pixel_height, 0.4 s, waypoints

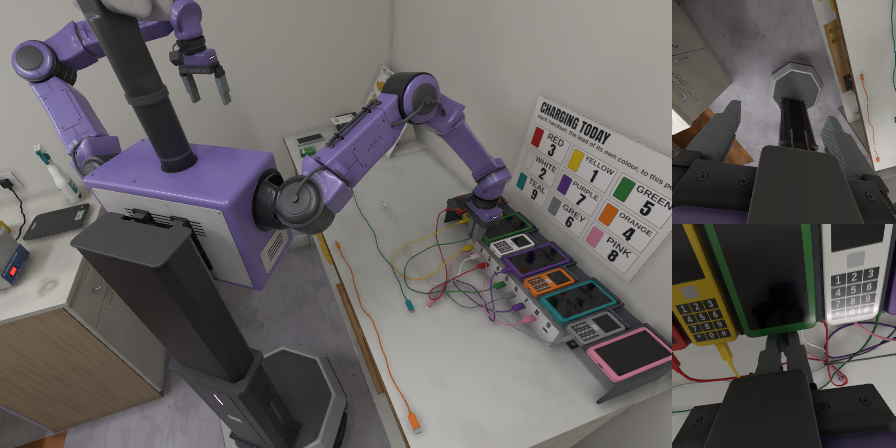R 349 716 698, 0 100 0, 30 0 -96, 11. L -383 341 928, 0 100 0, 95 0 -33, 94. Base. Camera 828, -6 67 74, 100 9 0

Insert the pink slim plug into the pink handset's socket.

R473232120500500500515 L210097487 B500500500
